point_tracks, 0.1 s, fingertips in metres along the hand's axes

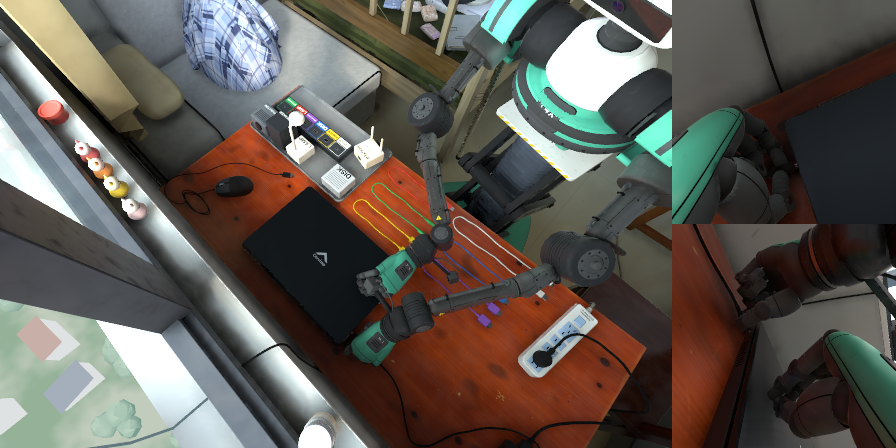R 78 162 844, -67 32 67, -46 53 -71, 0, tips 12 43 122, 21 49 125, 3 51 125, -13 51 122, -28 53 109. L 50 283 835, -17 23 96, 67 -68 28, 0, tips 14 -39 105, 19 -56 107, 7 -45 63, -11 -43 56, -22 -42 51. Base. Camera 878, -3 -41 -91
0: (405.0, 277.3, 0.764)
1: (367.8, 285.0, 0.851)
2: (364.7, 290.3, 0.837)
3 thumb: (0.012, 0.043, 0.122)
4 index: (0.021, 0.049, 0.125)
5 middle: (0.003, 0.051, 0.125)
6 ring: (-0.013, 0.051, 0.122)
7 little: (-0.028, 0.053, 0.109)
10: (367.8, 342.6, 0.720)
11: (357.8, 334.1, 0.838)
12: (352.5, 340.4, 0.833)
13 thumb: (0.014, -0.039, 0.105)
14 index: (0.019, -0.056, 0.107)
15 middle: (0.007, -0.045, 0.063)
16 ring: (-0.011, -0.043, 0.056)
17 little: (-0.022, -0.042, 0.051)
base: (0.000, 0.000, 0.000)

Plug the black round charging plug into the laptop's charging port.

0: (404.4, 277.6, 0.766)
1: (367.6, 285.1, 0.854)
2: (364.4, 290.5, 0.840)
3 thumb: (0.012, 0.042, 0.121)
4 index: (0.022, 0.048, 0.125)
5 middle: (0.004, 0.049, 0.125)
7 little: (-0.028, 0.054, 0.109)
10: (366.5, 340.4, 0.723)
11: (356.7, 332.3, 0.841)
12: (351.4, 338.7, 0.835)
13 thumb: (0.022, -0.064, 0.084)
14 index: (0.026, -0.030, 0.084)
base: (0.000, 0.000, -0.001)
